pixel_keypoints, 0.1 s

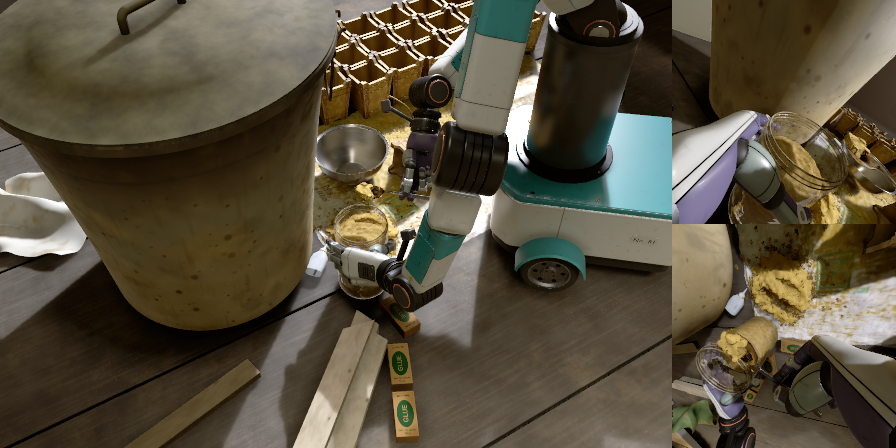R 146 -62 1443, -22 79 -56, 6 59 81, 0, tips 16 41 121, 24 53 121, 6 55 122, -8 29 64, -17 31 56. L 52 38 1437, 7 -35 94, 99 -5 -9, 93, tips 11 11 120, 22 -113 114, 3 -106 122, -13 -105 119, -28 -97 101. Camera 1204, -4 -69 -72

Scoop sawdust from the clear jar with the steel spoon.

R576390475568450473569460473t501512495i498493498m500496498r500500499l500500501 L522561500549524500498528499t500496500i500499500m501508502r500501500l500500500
